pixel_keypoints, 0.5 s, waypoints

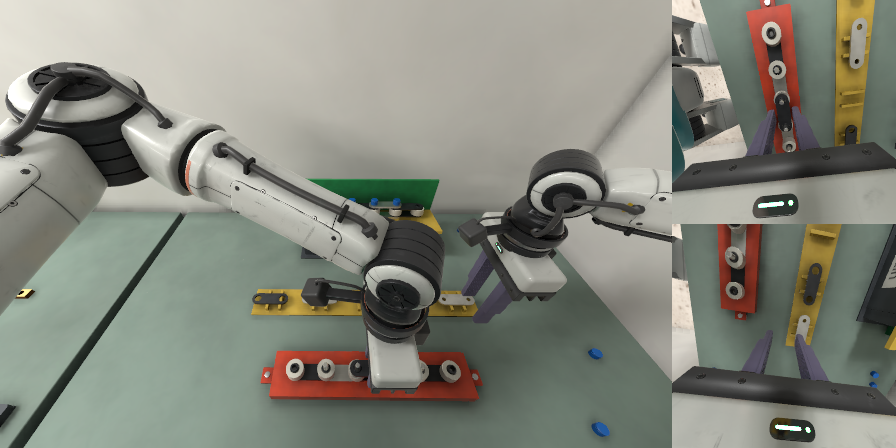R 255 145 452, 0 73 68, 0 -68 73, 42. L 61 226 393, 0 74 68, 1 -68 74, 31. Base. Camera 484, 0 -74 -68

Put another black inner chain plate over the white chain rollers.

R651548518 L539634455529660476532725452 B500500500
